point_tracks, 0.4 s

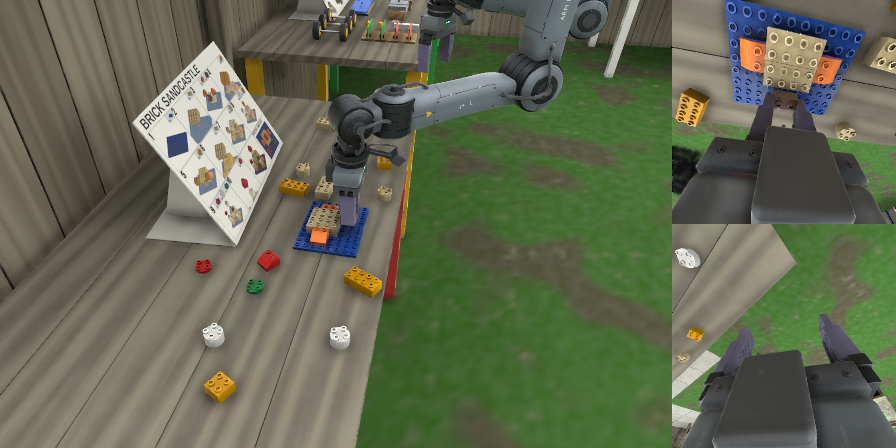R 262 -431 1342, 0 79 62, 67 -46 59, 94. L 28 -22 1019, 1 78 62, 21 -61 77, 31. Base. Camera 660, 0 -79 -62
0: (438.9, 14.0, 1.268)
1: (421.1, 67.0, 1.308)
2: (444.7, 55.3, 1.375)
10: (349.5, 161.0, 0.944)
11: (351.2, 204.8, 1.038)
12: (346.4, 219.6, 0.999)
base: (0.000, 0.000, 0.000)

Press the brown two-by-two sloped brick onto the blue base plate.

0: (438.9, 13.9, 1.268)
1: (421.1, 66.9, 1.309)
2: (444.7, 55.1, 1.375)
10: (349.7, 167.3, 0.953)
11: (349.8, 214.6, 1.035)
12: (347.9, 220.5, 1.020)
